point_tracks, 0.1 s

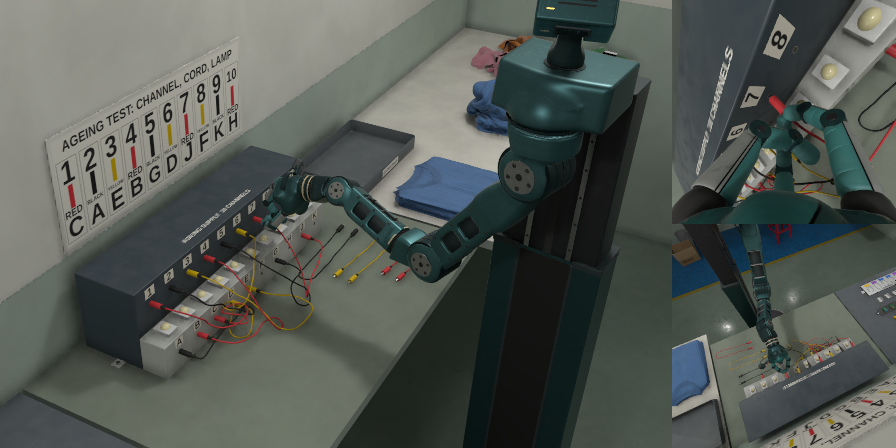R -167 -12 2019, -59 48 65, 66 75 5, 14, tips 0 29 105, 7 4 148, -7 4 148. Base. Camera 2009, 3 -84 -53
0: (292.8, 192.2, 1.940)
1: (259.9, 212.4, 2.018)
2: (269.4, 223.1, 2.019)
3: (0.000, 0.029, 0.105)
4: (0.007, 0.004, 0.148)
5: (-0.007, 0.004, 0.148)
base: (0.000, 0.000, 0.000)

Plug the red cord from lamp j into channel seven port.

0: (297.2, 197.5, 1.942)
1: (261.7, 213.4, 2.017)
2: (266.6, 220.3, 2.020)
3: (0.000, 0.029, 0.104)
4: (-0.005, -0.003, 0.140)
5: (0.003, -0.002, 0.141)
